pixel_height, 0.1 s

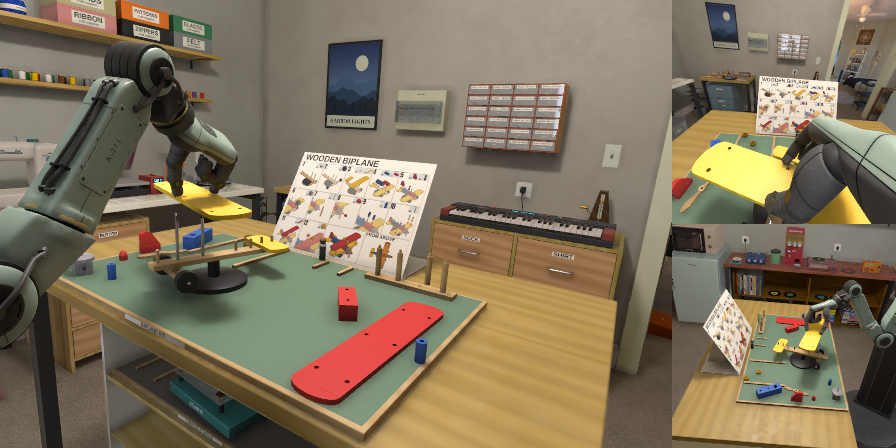R -256 120 798, -30 86 41, 77 -3 63, 32, tips 21 21 149, 19 91 150, 8 54 75, -14 52 67. Base. Camera 332, 1 22 98, 100 -5 0

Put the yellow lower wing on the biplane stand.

R188191202496497499485t502538489i506461488m500500501r500500500 B500500500
